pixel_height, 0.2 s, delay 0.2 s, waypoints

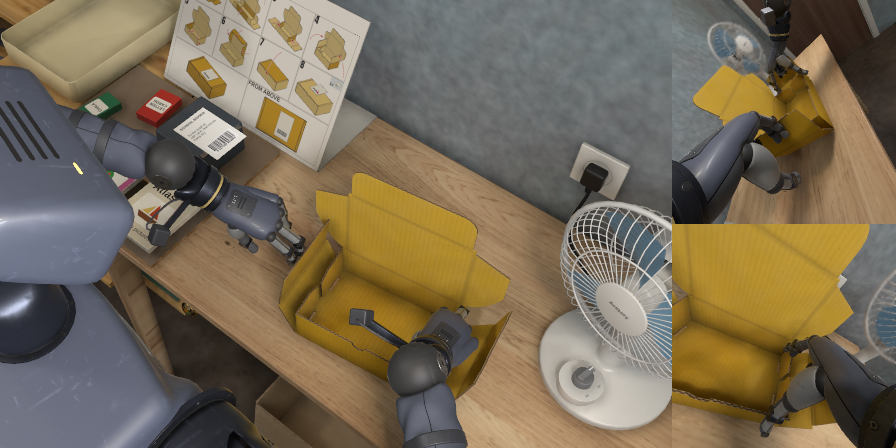R 147 1043 546, -6 98 19, 63 -11 77, 96, tips 14 -18 120, 24 106 124, 6 106 125, -10 40 66, -21 39 59. L -96 1000 692, 25 96 9, -91 20 35, 56, tips 15 -11 125, 23 -82 126, 6 -82 125, -10 -40 66, -21 -39 60. Base. Camera 1116, 0 80 60, 100 -1 0

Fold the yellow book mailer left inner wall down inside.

R426351061496500504497t500502500i500500500m499484502r500500500l500500500 L287255119499495499501t500500500i500500500m501499500r500500500l500500499 B500500500
